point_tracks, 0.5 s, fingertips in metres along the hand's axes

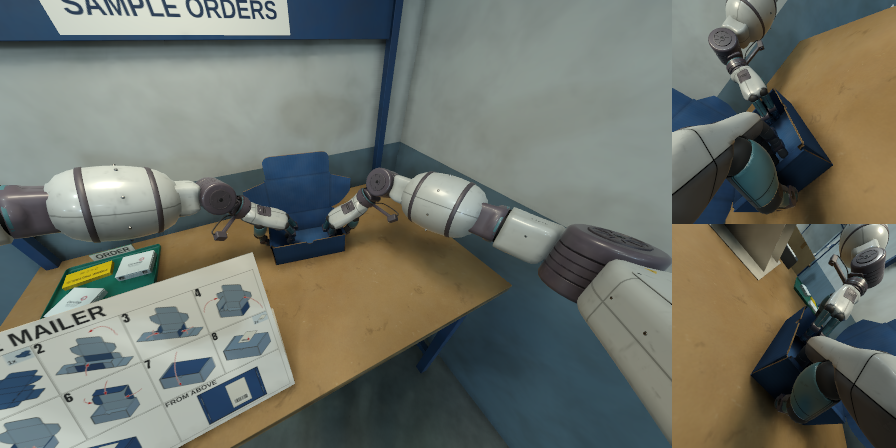R 12 35 802, -10 52 85, -96 17 -22, 3, tips 22 48 153, 28 72 154, 6 72 153. L -193 52 746, -4 57 82, -96 19 -19, 46, tips 21 -26 154, 30 -95 155, 6 -90 155. Base. Head 3 40. Camera 568, 0 -77 -64
0: (342.8, 214.5, 0.700)
1: (341.5, 232.2, 0.805)
2: (335.4, 233.4, 0.800)
3 thumb: (0.022, 0.048, 0.153)
4 index: (0.028, 0.072, 0.154)
5 middle: (0.006, 0.072, 0.153)
10: (270.0, 217.1, 0.647)
11: (266.8, 240.7, 0.739)
12: (287.0, 236.5, 0.752)
13 thumb: (0.021, -0.026, 0.154)
14 index: (0.030, -0.095, 0.155)
15 middle: (0.006, -0.090, 0.155)
base: (0.000, 0.000, 0.000)
head: (0.051, 0.698)

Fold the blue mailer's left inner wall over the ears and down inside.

0: (342.6, 215.0, 0.703)
1: (341.0, 232.7, 0.807)
2: (335.6, 233.7, 0.803)
3 thumb: (0.026, 0.076, 0.141)
4 index: (0.029, 0.053, 0.146)
5 middle: (0.007, 0.063, 0.149)
10: (269.7, 217.5, 0.670)
11: (267.8, 244.2, 0.752)
12: (284.6, 241.1, 0.763)
13 thumb: (0.022, -0.032, 0.152)
14 index: (0.030, -0.088, 0.154)
15 middle: (0.006, -0.088, 0.154)
